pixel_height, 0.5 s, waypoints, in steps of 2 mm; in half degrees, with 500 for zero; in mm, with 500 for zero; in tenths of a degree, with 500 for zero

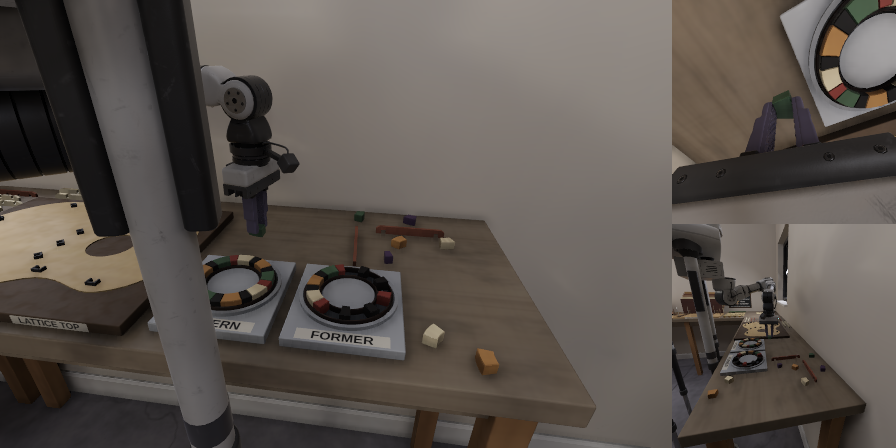R -142 287 590, 0 100 1, -35 1 -94, 20. Base. Camera 1220, 1 44 90, 100 -2 0

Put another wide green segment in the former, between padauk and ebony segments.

R317264467499510499480 B500500500
